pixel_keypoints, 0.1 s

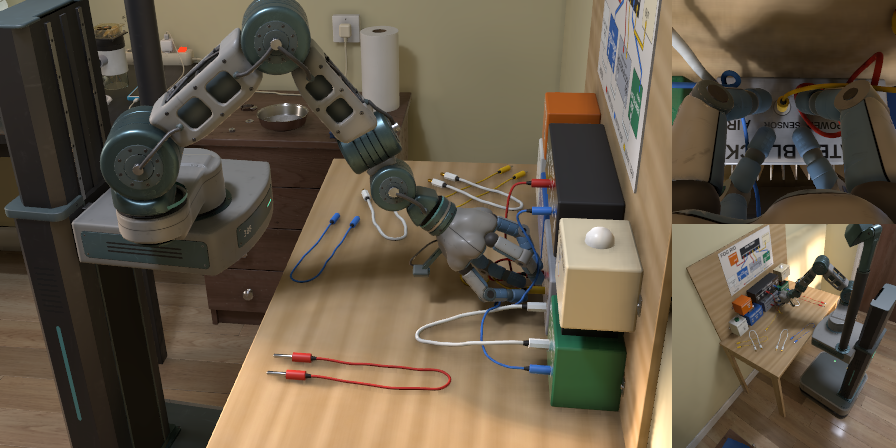R 299 84 1342, 81 56 17, 50 -82 30, 35, tips 0 -29 158, 28 0 158, 0 25 157, -25 0 157. Base. Camera 1551, -5 -88 -47

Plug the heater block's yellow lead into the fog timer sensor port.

R618508499670595499687546500t500498499i506500500m500503500r497500500 B500500500
